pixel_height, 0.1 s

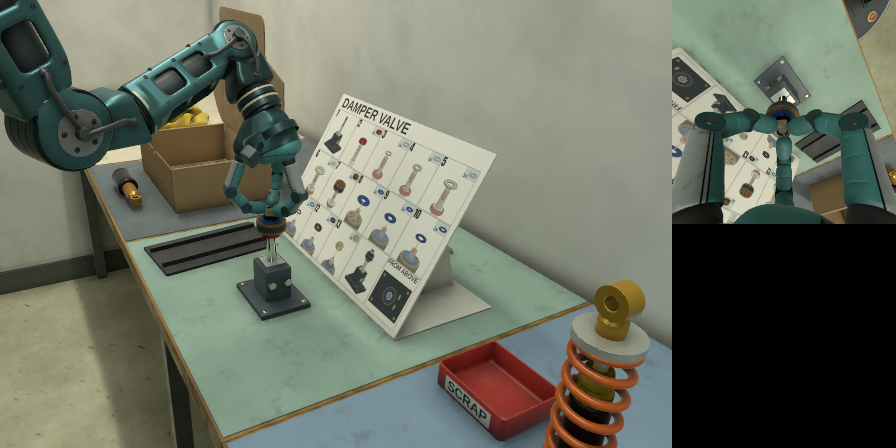R -90 350 785, 0 100 0, -79 0 62, 15, tips 0 -17 136, 12 7 134, -14 8 135. Base. Camera 501, 1 42 91, 100 -3 0

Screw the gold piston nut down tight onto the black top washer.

R269213149500468500503t500498500i502501500m498501500 B500500500
